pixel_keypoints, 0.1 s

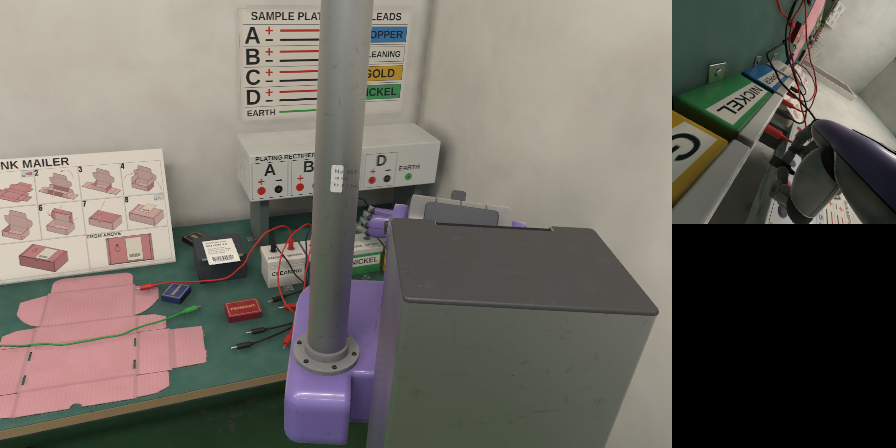R 79 -10 1505, -39 -29 87, -92 8 -39, 0, tips 19 37 104, 19 57 104, 7 33 70, -8 29 64, -17 31 57. Base. Camera 819, 5 -88 -47

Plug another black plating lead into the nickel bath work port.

R550513499532491499525492499t502519485i503483488m500500500r500500499l500500501
